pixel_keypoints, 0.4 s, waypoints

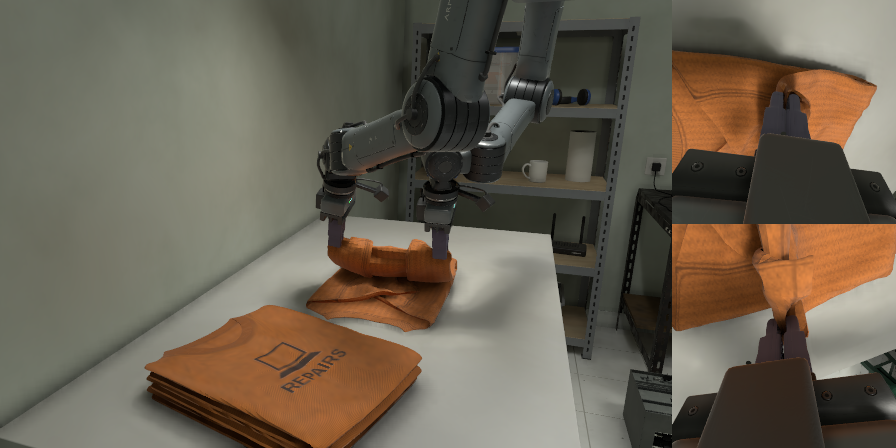R 216 55 1106, 9 85 51, 32 -51 80, 7. L 0 34 1178, -6 83 56, 32 -52 79, 4. Base. Camera 459, 1 -97 -26

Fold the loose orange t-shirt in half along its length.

R604460517603541514605528518 L505450516504513517499524513 B496518500
